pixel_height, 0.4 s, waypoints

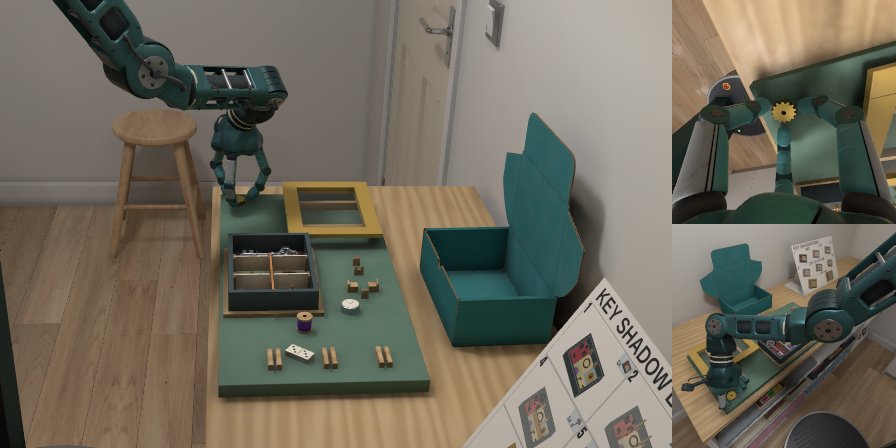R -154 757 1598, 0 100 0, 77 0 -63, 39, tips 0 -28 152, 24 14 152, -24 14 153. Base. Camera 803, 2 45 89, 100 -5 0

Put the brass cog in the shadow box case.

R236193045499500500490t500504500i496498500m505497500 B500500500
